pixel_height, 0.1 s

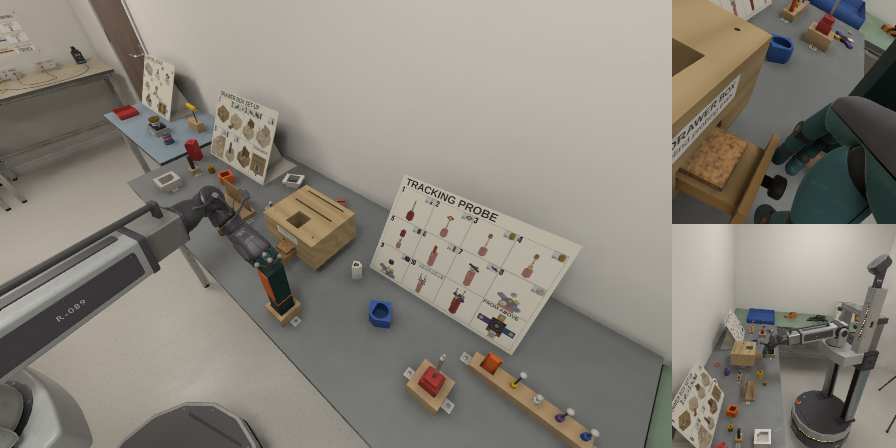R -230 673 562, 18 97 18, 72 0 -69, 36, tips 15 22 122, 23 73 123, 6 72 123, -9 31 78, -19 32 70. Base. Camera 756, -4 70 71, 100 6 0

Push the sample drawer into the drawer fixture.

R276250083500500500487t500501500i500501500m500501500r501500500l501500501 B500500500
